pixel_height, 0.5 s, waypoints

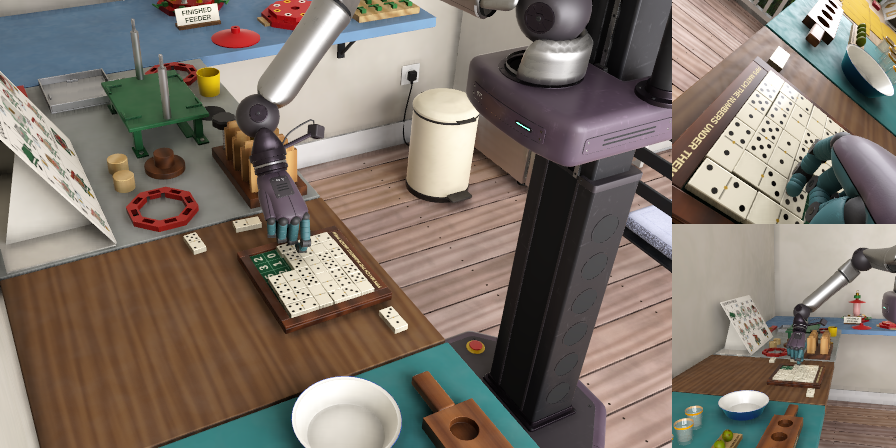R -55 841 1103, 0 100 0, 45 0 -89, 18, tips 17 24 107, 17 70 108, 6 45 63, -10 43 56, -22 42 51. Base. Camera 869, 2 58 81, 100 -3 0

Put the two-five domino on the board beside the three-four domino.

R236234037500594499499t500501500i500499499m500499511r500498506l500497505 B500500500
